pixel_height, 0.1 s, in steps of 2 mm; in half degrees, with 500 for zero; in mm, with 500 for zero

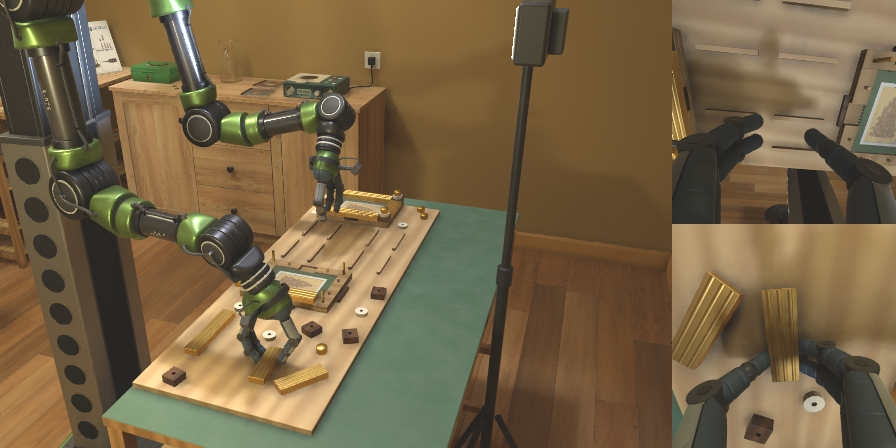R -131 723 969, -1 100 0, -96 0 29, 26, tips 0 -22 145, 12 22 147, -12 21 147. L -29 634 1413, 0 100 0, -36 0 -93, 42, tips 0 30 145, 12 -30 146, -12 -29 146. Camera 1572, -1 43 90, 100 1 0

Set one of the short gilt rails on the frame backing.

R270350427500500500484t500511497i500489497m500490497 L327210469500500500501t500500500i500501500m500501500
